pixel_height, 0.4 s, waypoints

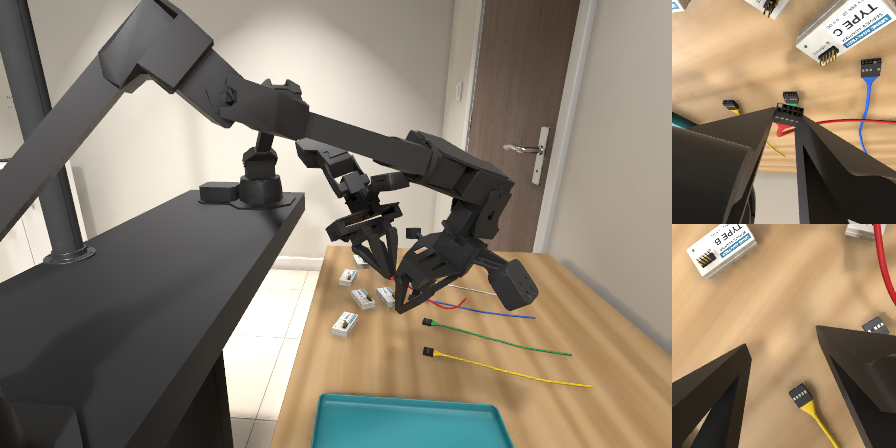R 108 273 458, -32 92 24, 67 4 74, 37. L 90 264 553, 42 78 -46, 75 -1 66, 13. Camera 337, 0 32 95, 100 0 0

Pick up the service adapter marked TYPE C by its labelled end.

R413307066505497502499 L390310014500502501496
